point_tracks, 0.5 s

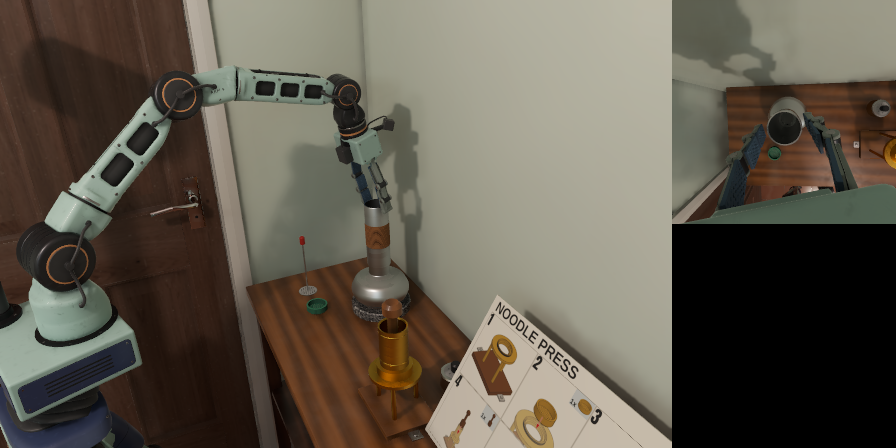R 93 -58 1460, 29 80 52, 54 31 -78, 68. Camera 876, -8 -90 -43
0: (360.7, 155.0, 1.397)
1: (363.4, 193.3, 1.494)
2: (385.4, 203.9, 1.425)

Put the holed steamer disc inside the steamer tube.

0: (338.0, 140.3, 1.406)
1: (345.2, 180.3, 1.493)
2: (360.0, 186.1, 1.452)
